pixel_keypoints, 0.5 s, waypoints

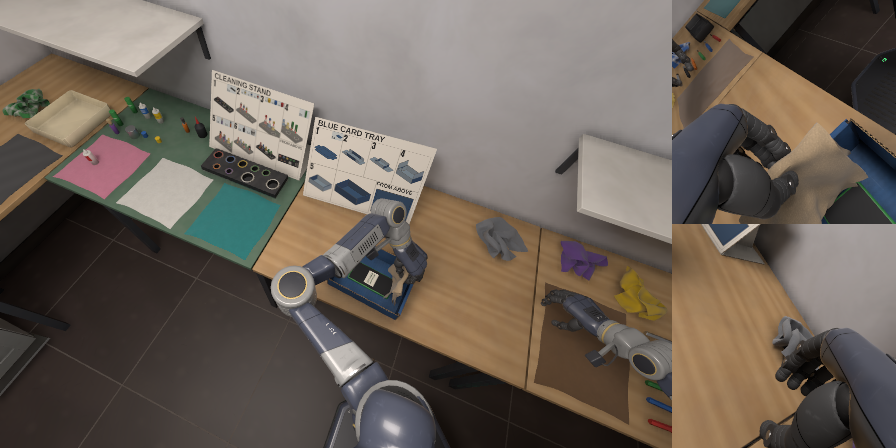R 609 251 883, -10 32 94, -27 -92 28, 40, tips 15 20 124, 21 74 125, 4 74 125, -12 75 122, -27 76 109. L 198 152 921, -5 51 86, -76 -58 29, 0, tips 16 -44 122, 21 -59 125, 4 -58 125, -13 -54 122, -28 -57 109. Base. Camera 1004, 5 -50 -86

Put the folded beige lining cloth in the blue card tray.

R749627500719649499707613501t500501500i500500500m500500500r500499500l500500500 L541542589534565578541573575t501490496i500509497m500504498r500500500 B500500500
